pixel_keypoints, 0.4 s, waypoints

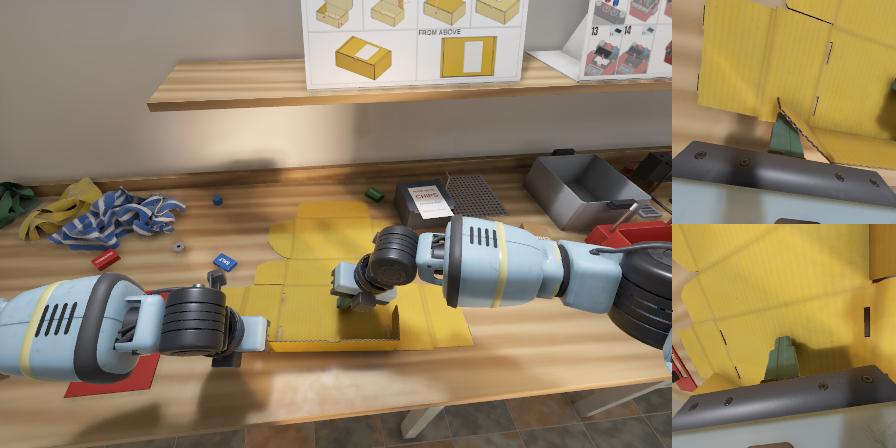R 14 162 618, -37 54 75, 93 26 28, 0. L -156 218 549, 8 47 88, 100 -6 -6, 0. Base. Head 0 46. Camera 570, 0 -70 -71

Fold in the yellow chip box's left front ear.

R531586518501619516510622516 L411601598443641553433643556 B500500500
